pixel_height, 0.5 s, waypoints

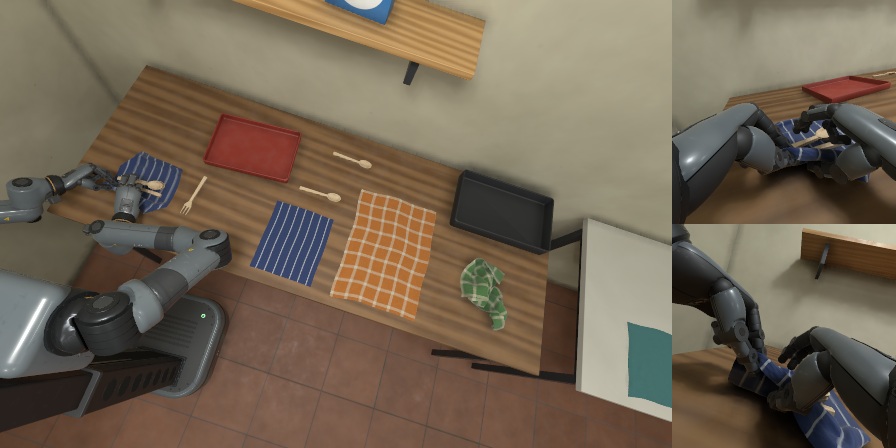R -584 1104 497, -25 68 69, 27 -63 73, 46, tips 17 16 124, 26 78 125, 6 78 125, -13 40 67. L -631 1090 498, 57 82 2, -27 21 -94, 0, tips 17 -37 125, 24 -50 125, 6 -48 125, -14 -43 57. Base. Camera 1146, 11 94 33, 99 -11 0

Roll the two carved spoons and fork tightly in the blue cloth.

R130185052505513489501t500500500i500500500r500500500 L111183056501500501501t502481493i499510496m500509495r500500500 B500500500
